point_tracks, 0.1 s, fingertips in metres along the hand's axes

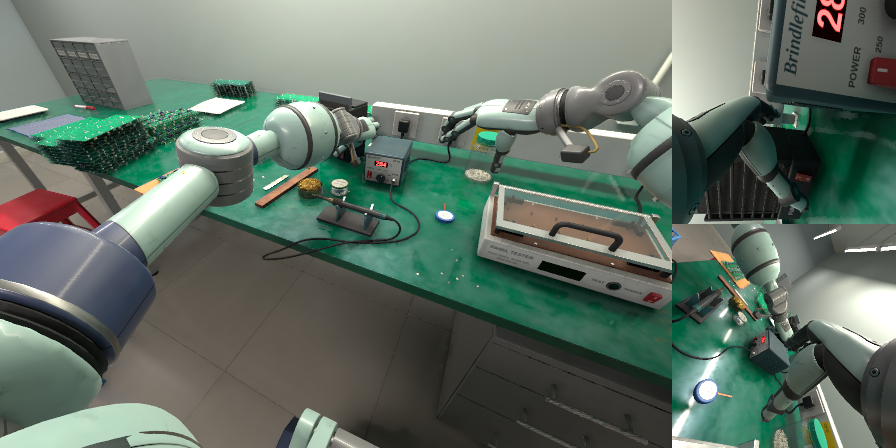R 267 -145 544, -5 35 94, -78 -60 18, 96, tips 15 -12 123, 21 104 125, 4 107 125, -13 107 122. L 58 -240 825, -24 9 97, -82 51 -25, 96, tips 15 25 116, 21 -117 119, 4 -119 118, -12 -119 114. Camera 379, -1 -78 -63
0: (507.3, 105.1, 0.431)
1: (494.3, 166.8, 0.533)
2: (443.9, 134.7, 0.554)
3 thumb: (0.015, -0.012, 0.123)
4 index: (0.021, 0.104, 0.125)
5 middle: (0.004, 0.107, 0.125)
6 ring: (-0.013, 0.107, 0.122)
10: (368.5, 126.6, 0.709)
11: (338.7, 152.4, 0.811)
12: (369.3, 135.5, 0.840)
13 thumb: (0.015, 0.025, 0.116)
14 index: (0.021, -0.117, 0.119)
15 middle: (0.004, -0.119, 0.118)
16 ring: (-0.012, -0.119, 0.114)

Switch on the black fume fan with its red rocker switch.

0: (507.4, 105.1, 0.431)
1: (494.4, 166.8, 0.533)
2: (443.9, 134.7, 0.554)
4 index: (0.022, 0.105, 0.124)
5 middle: (0.004, 0.106, 0.125)
10: (368.9, 126.1, 0.708)
11: (339.0, 152.0, 0.810)
12: (369.7, 135.1, 0.839)
13 thumb: (0.015, 0.024, 0.116)
14 index: (0.021, -0.121, 0.116)
15 middle: (0.004, -0.118, 0.119)
